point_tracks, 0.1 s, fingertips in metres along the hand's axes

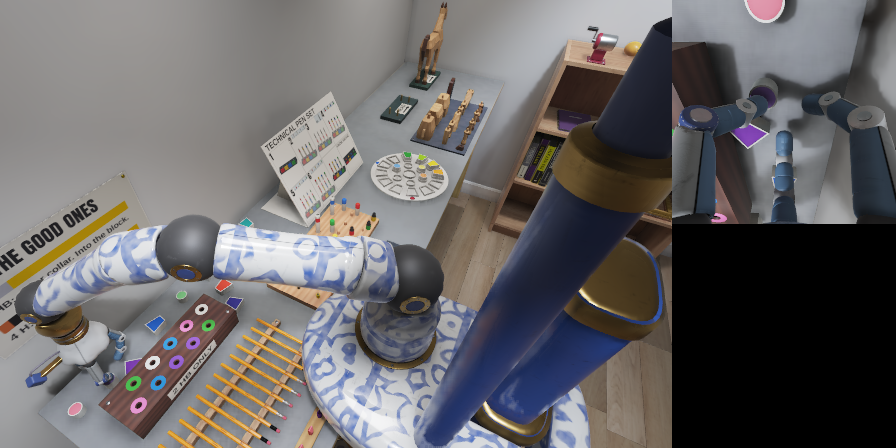R -505 312 792, -2 71 70, -52 -60 61, 37, tips 0 -26 146, 24 14 147, -23 13 146. Base. Camera 822, 2 -71 -70
0: (79.1, 338.1, 0.709)
1: (107.0, 376.1, 0.775)
2: (103.6, 354.3, 0.810)
3 thumb: (0.000, -0.026, 0.146)
4 index: (0.024, 0.014, 0.147)
5 middle: (-0.023, 0.013, 0.146)
base: (0.000, 0.000, 0.000)

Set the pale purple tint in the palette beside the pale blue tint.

0: (77.7, 339.8, 0.709)
1: (105.8, 377.6, 0.776)
2: (102.4, 355.5, 0.811)
3 thumb: (0.000, -0.027, 0.147)
4 index: (0.024, 0.013, 0.147)
5 middle: (-0.022, 0.013, 0.146)
